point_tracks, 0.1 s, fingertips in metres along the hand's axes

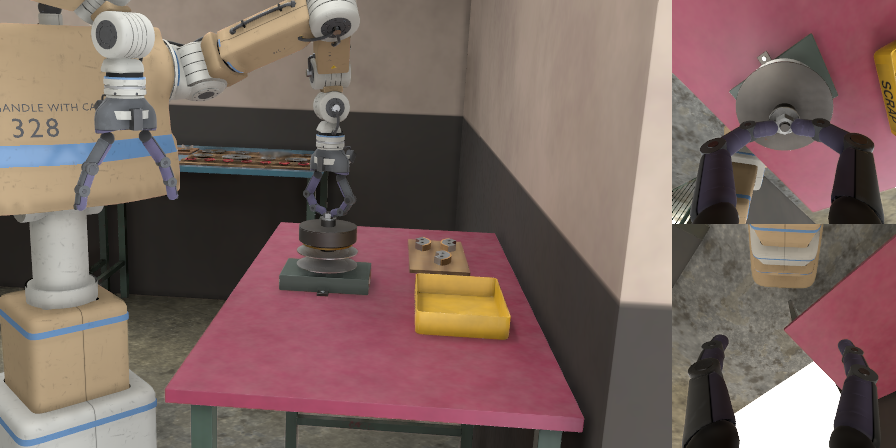R -314 -43 1134, -3 97 23, 76 -13 64, 126, tips 0 -74 146, 0 74 147. L -17 -16 1614, -3 97 23, 82 16 -55, 13, tips 0 16 130, 0 -14 129. Base. Camera 513, 3 -97 -23
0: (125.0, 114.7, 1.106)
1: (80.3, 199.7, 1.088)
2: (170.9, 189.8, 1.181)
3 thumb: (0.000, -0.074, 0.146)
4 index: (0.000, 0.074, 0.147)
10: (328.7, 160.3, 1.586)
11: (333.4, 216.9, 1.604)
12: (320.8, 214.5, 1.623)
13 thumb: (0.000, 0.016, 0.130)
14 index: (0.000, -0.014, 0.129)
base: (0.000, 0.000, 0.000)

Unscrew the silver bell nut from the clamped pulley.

0: (125.1, 114.7, 1.106)
1: (80.5, 199.8, 1.088)
2: (171.1, 189.7, 1.181)
10: (328.7, 160.6, 1.586)
11: (331.7, 216.2, 1.612)
12: (322.5, 215.7, 1.615)
13 thumb: (0.000, -0.006, 0.114)
14 index: (0.000, 0.016, 0.105)
